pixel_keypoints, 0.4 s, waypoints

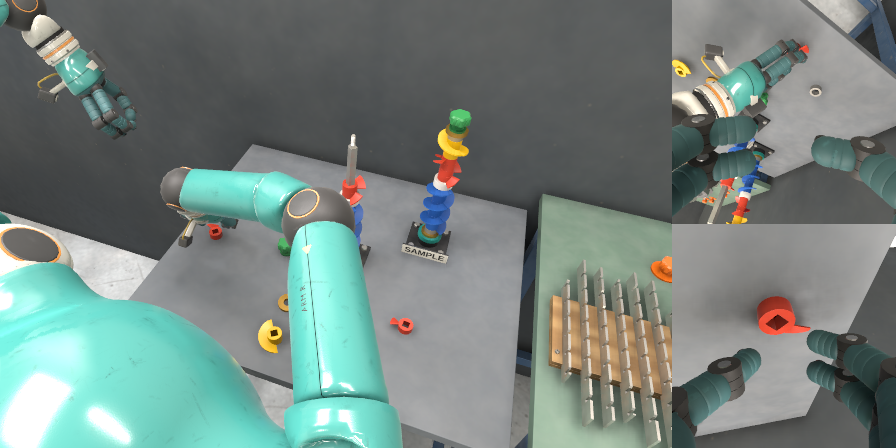R -266 -8 986, -5 21 98, -95 -30 2, 30, tips 0 -24 146, 12 23 147, -12 23 147. L -370 -177 824, 47 66 59, -19 -58 79, 32, tips 0 25 130, 12 -24 131, -12 -24 130. Base. Camera 763, 3 -69 -72

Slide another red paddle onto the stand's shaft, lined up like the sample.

R367487523390510520371501520t500500500i500500500m500500500 L244270500299344503295364498t500500500i500500500m500500500 B500500500
